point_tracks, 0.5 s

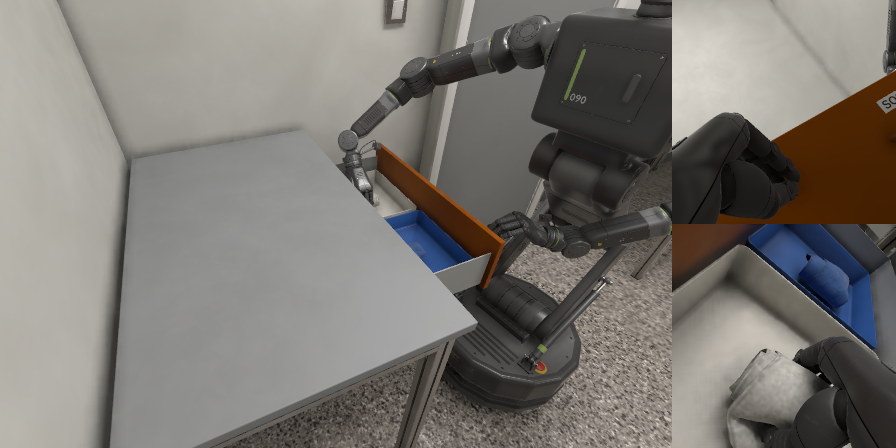R 95 -67 1186, 0 78 62, 38 57 -73, 37, tips 15 21 124, 21 73 125, 4 73 126, -13 74 122, -27 75 110. L 428 24 947, -90 31 32, 44 72 53, 0, tips 15 -42 124, 21 -51 126, 4 -50 125, -13 -51 122, -28 -53 109. Base. Camera 707, 0 -78 -62
0: (363.7, 174.0, 1.111)
1: (358.5, 199.6, 1.207)
2: (365.6, 208.2, 1.165)
3: (0.015, 0.021, 0.124)
4: (0.021, 0.073, 0.125)
5: (0.004, 0.073, 0.126)
6: (-0.013, 0.074, 0.122)
7: (-0.027, 0.075, 0.110)
10: (534.2, 218.2, 0.909)
11: (488.4, 234.0, 0.952)
12: (487.0, 228.9, 0.942)
13: (0.015, -0.042, 0.124)
14: (0.021, -0.051, 0.126)
15: (0.004, -0.050, 0.125)
16: (-0.013, -0.051, 0.122)
17: (-0.028, -0.053, 0.109)
base: (0.000, 0.000, 0.000)

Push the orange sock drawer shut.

0: (363.8, 173.6, 1.111)
1: (358.0, 198.5, 1.210)
2: (366.3, 208.8, 1.161)
3: (0.015, 0.016, 0.124)
4: (0.021, 0.078, 0.125)
5: (0.004, 0.078, 0.126)
6: (-0.013, 0.079, 0.122)
7: (-0.027, 0.081, 0.110)
10: (534.2, 218.1, 0.909)
11: (488.5, 234.0, 0.953)
12: (487.0, 228.9, 0.942)
13: (0.015, -0.045, 0.123)
14: (0.021, -0.048, 0.124)
15: (0.004, -0.049, 0.124)
17: (-0.027, -0.053, 0.109)
